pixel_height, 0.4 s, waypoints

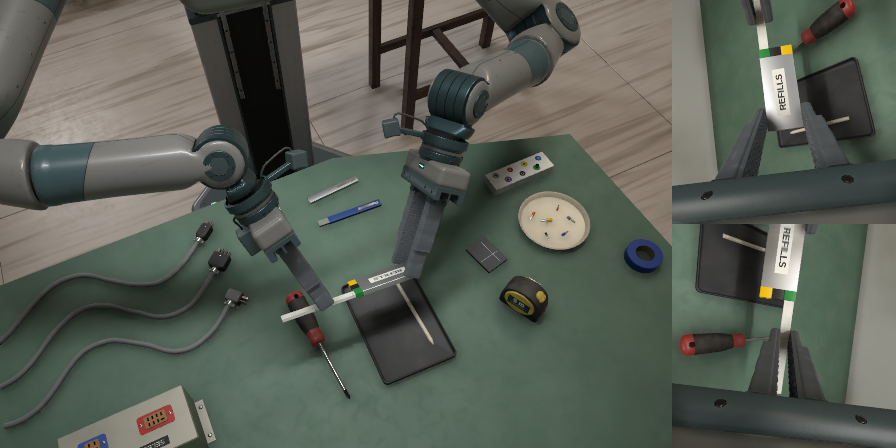R -58 816 408, 47 78 -41, 29 -57 -77, 11. L 72 826 469, -29 72 -64, -28 57 77, 43. Camera 963, -4 83 55, 100 5 0

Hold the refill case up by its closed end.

R341290146501499499489 L406262137500500500490
